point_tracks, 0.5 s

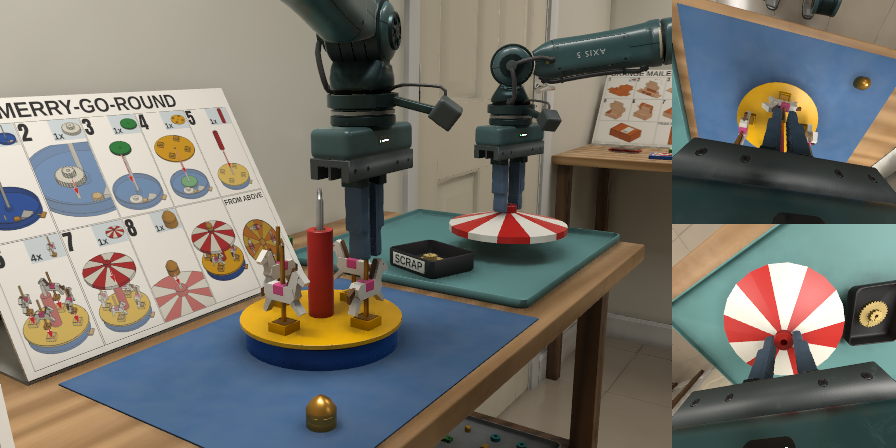R 267 -33 1097, 2 98 22, -78 15 -61, 25. L 30 21 715, 3 98 21, -61 19 -77, 9. Base. Camera 293, -1 -98 -22
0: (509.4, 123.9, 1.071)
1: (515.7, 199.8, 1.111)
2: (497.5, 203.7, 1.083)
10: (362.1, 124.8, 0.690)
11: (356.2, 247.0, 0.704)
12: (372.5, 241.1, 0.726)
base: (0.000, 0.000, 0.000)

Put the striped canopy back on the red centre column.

0: (493.5, 92.2, 0.980)
1: (495.6, 176.8, 1.014)
2: (487.0, 178.6, 1.001)
10: (361.3, 97.0, 0.680)
11: (350.5, 223.1, 0.688)
12: (376.3, 215.0, 0.722)
